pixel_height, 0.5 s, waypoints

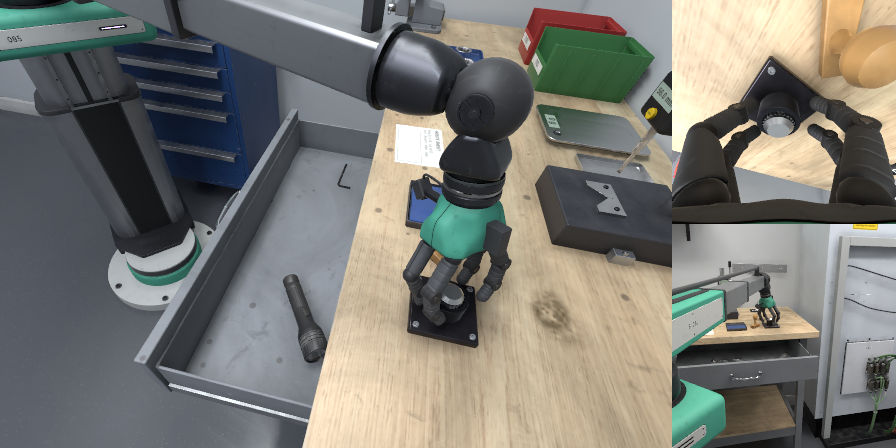R 174 382 236, 11 97 -23, 89 0 46, 57, tips 18 -36 147, 18 37 147, -18 37 147, -18 -37 147. Camera 571, 4 73 68, 100 -6 0

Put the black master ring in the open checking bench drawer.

R448295189500500500462t500519497i500477496m500477496r500522496
